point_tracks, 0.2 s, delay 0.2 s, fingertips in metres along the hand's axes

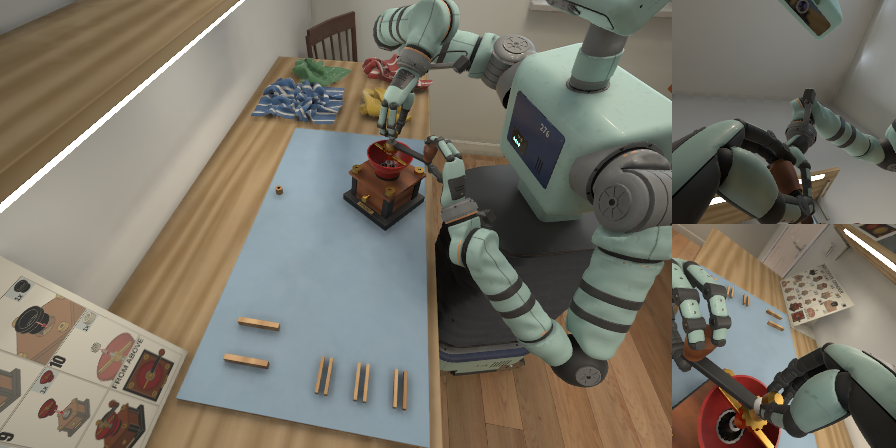R 117 -190 669, -1 70 72, -70 50 -50, 9, tips 16 28 104, 21 50 106, 5 49 105. L 187 -141 642, -39 -64 66, 7 70 71, 34, tips 13 -13 104, 20 -58 105, 5 -63 106. Camera 594, 0 -66 -76
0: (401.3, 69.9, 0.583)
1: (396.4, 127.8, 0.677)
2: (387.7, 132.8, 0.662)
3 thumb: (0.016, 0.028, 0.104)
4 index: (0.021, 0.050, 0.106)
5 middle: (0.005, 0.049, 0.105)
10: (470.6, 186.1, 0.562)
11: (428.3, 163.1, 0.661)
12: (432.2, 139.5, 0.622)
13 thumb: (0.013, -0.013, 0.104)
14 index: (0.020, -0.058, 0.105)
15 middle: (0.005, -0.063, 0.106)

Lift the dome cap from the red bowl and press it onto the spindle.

0: (401.3, 69.9, 0.583)
1: (395.1, 128.5, 0.674)
2: (389.1, 132.0, 0.664)
3 thumb: (0.017, 0.055, 0.092)
4 index: (0.017, 0.034, 0.098)
5 middle: (0.005, 0.036, 0.098)
10: (470.6, 186.0, 0.562)
11: (428.8, 160.0, 0.656)
12: (431.6, 142.8, 0.627)
13 thumb: (0.012, -0.026, 0.103)
14 index: (0.020, -0.054, 0.104)
15 middle: (0.004, -0.056, 0.104)
